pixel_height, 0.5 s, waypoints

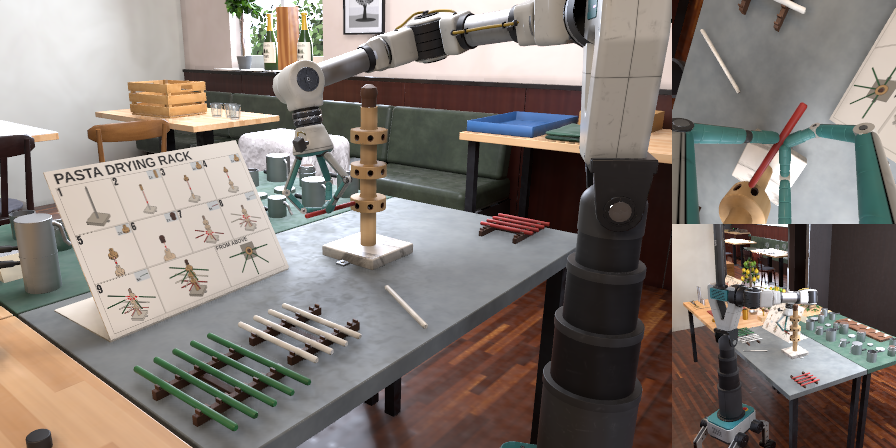R -22 361 1189, 16 98 -14, -70 21 68, 4, tips 0 -13 166, 4 4 167, -5 4 166. Base. Camera 470, 0 29 96, 100 1 0

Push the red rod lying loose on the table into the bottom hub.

R327226096500496502496t500507497i493494494m506495495 B500500500
